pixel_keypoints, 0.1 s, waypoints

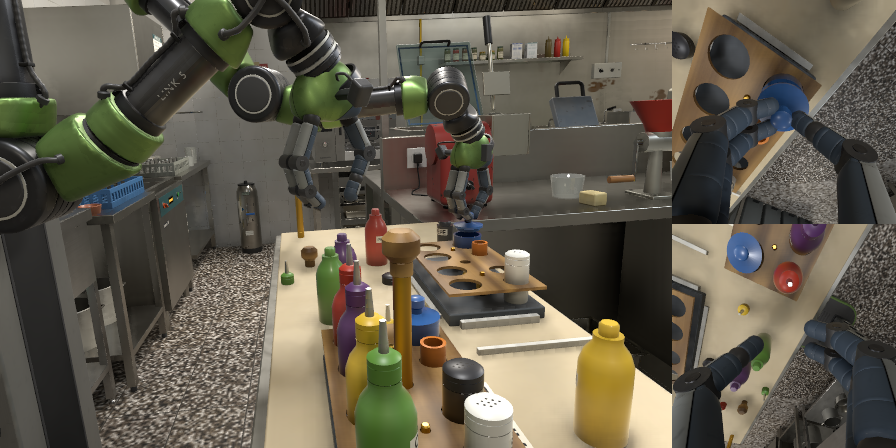R -5 -39 580, 5 97 23, -82 17 -55, 38, tips 0 -28 145, 12 27 147, -12 26 146. L 261 -23 931, 2 98 21, 84 -12 52, 10, tips 0 14 145, 12 -13 146, -12 -13 146. Base. Camera 1238, -5 -97 -23

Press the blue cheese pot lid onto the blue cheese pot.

R490300500513448498477456502t500500500i500500500m500501500 L633402503634491500627494506t500492497i500507497m500507497 B500500500
